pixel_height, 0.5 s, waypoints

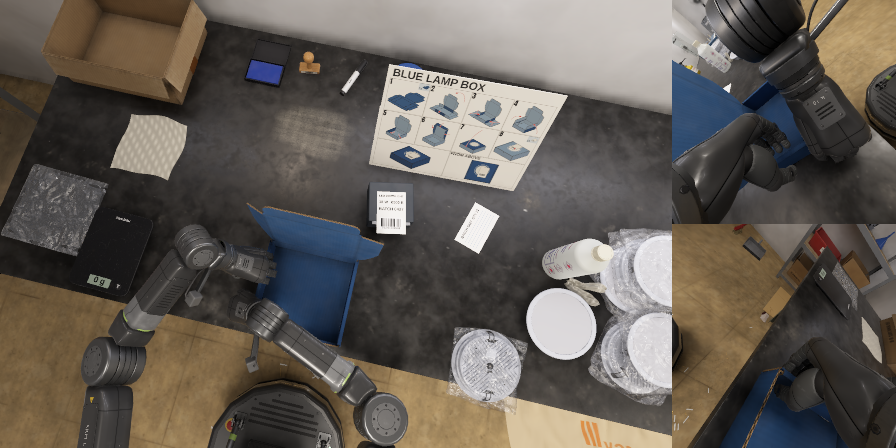R -211 1088 16, 17 98 5, -96 16 22, 4, tips 14 35 123, 17 54 125, 4 54 125, -12 56 120, -27 57 108. L -201 1014 108, -11 99 2, -97 -11 23, 28, tips 15 -26 124, 21 -68 125, 4 -68 125, -12 -69 122, -28 -71 109. Base. Camera 1113, 0 97 23, 100 0 0

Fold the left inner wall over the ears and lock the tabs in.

R253312026500500500496t500524490i503482492m500492496r500499499l500500500 L253274082503500511499t500499499i501500500m500500500r500500500l501500500 B499500500
